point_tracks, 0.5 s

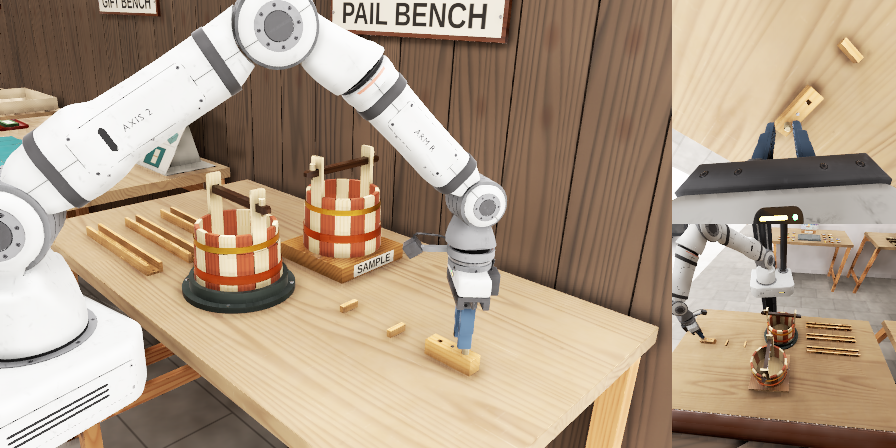R 199 175 930, -1 94 34, 4 -34 94, 24. Base. Camera 547, 1 -94 -35
0: (468.3, 264.3, 0.890)
1: (464.0, 341.8, 0.909)
2: (459.3, 327.2, 0.951)
base: (0.000, 0.000, 0.000)

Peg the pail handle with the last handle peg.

0: (467.7, 275.0, 0.901)
1: (462.3, 347.1, 0.932)
2: (460.1, 340.3, 0.952)
